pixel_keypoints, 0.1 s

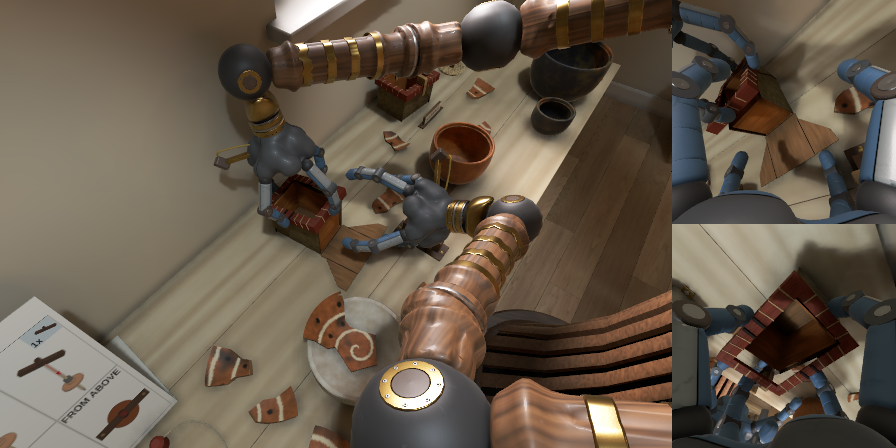R -73 -53 766, 24 64 73, 53 -71 45, 110, tips 0 -63 178, 78 4 178, -1 67 178, -79 4 179. L 78 -31 771, -73 -9 68, 52 -71 47, 170, tips 0 95 179, 95 0 179, 0 -95 179, -93 0 179. Base. Camera 720, -2 -55 -83

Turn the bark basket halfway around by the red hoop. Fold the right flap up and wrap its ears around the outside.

R445398508450493509481437501t500516497i456509492m500453485r547510490 L581482504551433502510523506t500500500i500500500m500500500r499500500 B500500500
